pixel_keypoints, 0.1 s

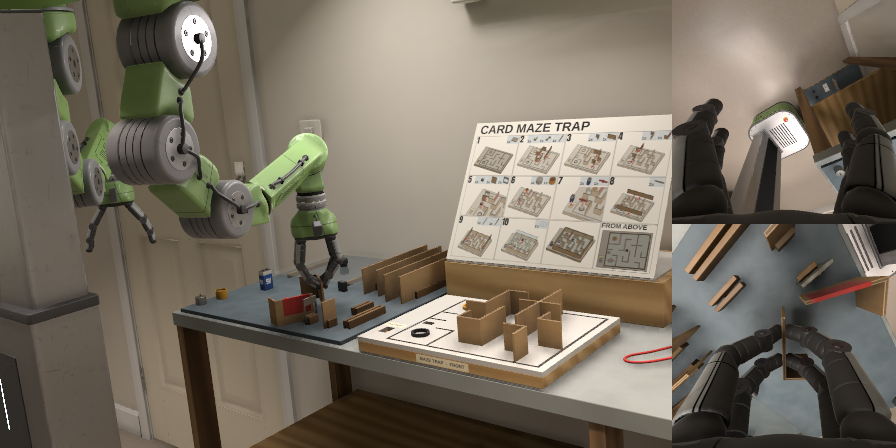R -33 114 1563, 10 98 18, -98 13 -14, 0, tips 18 -6 146, 18 7 146, -18 6 146, -18 -7 146. L -521 42 1873, 10 98 18, 97 -14 21, 126, tips 18 74 147, 18 -74 147, -18 -74 147, -18 74 147. Base. Camera 462, -10 -98 -18

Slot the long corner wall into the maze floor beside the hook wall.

R477465494488551494478553494t500529480i500458467m500459469r500539470 L279452500317518500255531500 B500500500
